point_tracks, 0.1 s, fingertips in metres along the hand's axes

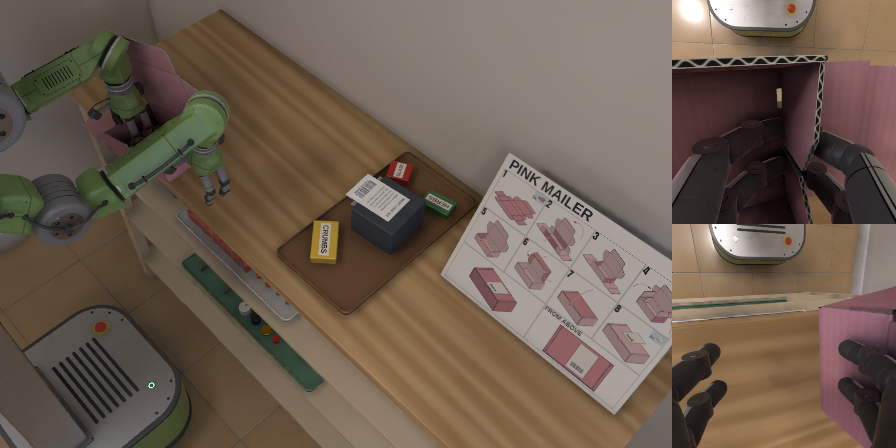R -295 -105 1529, -23 36 90, -65 -75 14, 98, tips 18 -61 147, 18 54 147, -18 57 147, -18 -60 147. L -479 -215 1708, 1 60 80, -70 -57 43, 0, tips 18 7 147, 18 -6 145, -18 -4 144, -18 10 147. Base. Camera 2110, 0 -60 -80
0: (200.6, 148.5, 1.421)
1: (214.6, 194.5, 1.521)
2: (180.5, 153.7, 1.538)
3 thumb: (0.018, -0.061, 0.147)
4 index: (0.018, 0.054, 0.147)
5 middle: (-0.018, 0.057, 0.147)
6 ring: (-0.018, -0.060, 0.147)
10: (122.8, 96.2, 1.612)
11: (132.9, 131.2, 1.713)
12: (137.7, 135.4, 1.704)
13 thumb: (0.018, 0.007, 0.147)
14 index: (0.018, -0.006, 0.145)
15 middle: (-0.018, -0.004, 0.144)
16 ring: (-0.018, 0.010, 0.147)
base: (0.000, 0.000, 0.000)

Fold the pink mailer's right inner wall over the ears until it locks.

0: (196.2, 147.4, 1.437)
1: (212.2, 195.9, 1.535)
2: (174.8, 150.4, 1.555)
3 thumb: (0.018, -0.057, 0.147)
4 index: (0.018, 0.071, 0.143)
5 middle: (-0.018, 0.058, 0.146)
6 ring: (-0.018, -0.057, 0.147)
10: (123.2, 99.8, 1.619)
11: (132.9, 134.7, 1.719)
12: (137.7, 139.0, 1.710)
13 thumb: (0.018, -0.003, 0.142)
14 index: (0.018, 0.005, 0.141)
15 middle: (-0.018, 0.005, 0.141)
16 ring: (-0.018, -0.006, 0.140)
